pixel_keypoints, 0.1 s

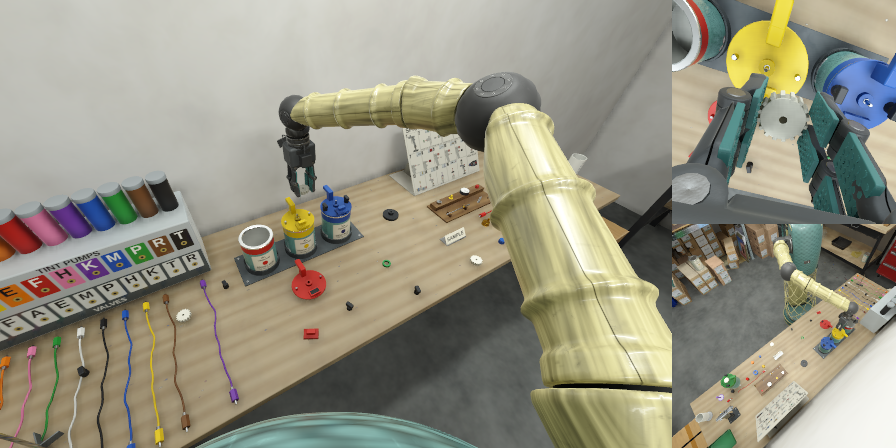R -105 -119 917, 0 73 68, 86 -35 38, 38. Base. Camera 817, 0 -73 -68

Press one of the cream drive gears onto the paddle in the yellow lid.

R464390500463444507469441492 B499500509
